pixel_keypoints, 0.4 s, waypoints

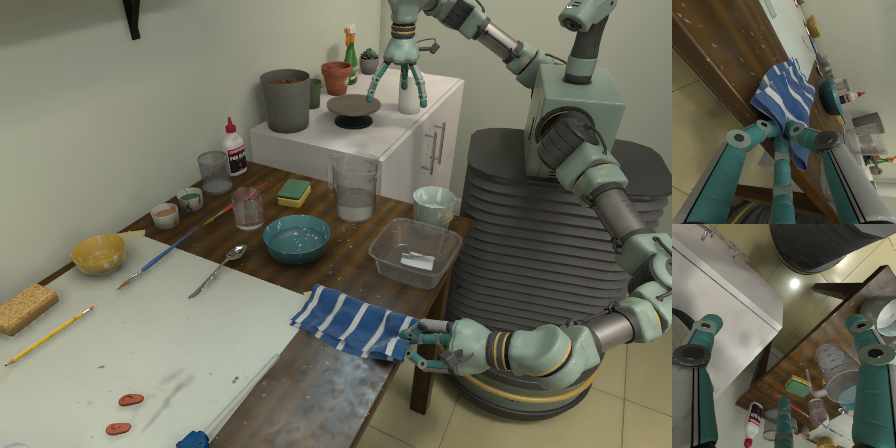R 169 -345 1269, 1 82 57, -29 55 -79, 142, tips 0 -82 147, 71 41 147, -71 41 147. L 132 208 852, -80 4 60, -32 -87 -38, 3, tips 0 8 149, 9 -6 148, -6 -7 149. Camera 679, -1 -82 -57

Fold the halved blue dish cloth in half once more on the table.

R565237499567292499556322499 L614637486558650503563662496t500494497i497503498m506507496
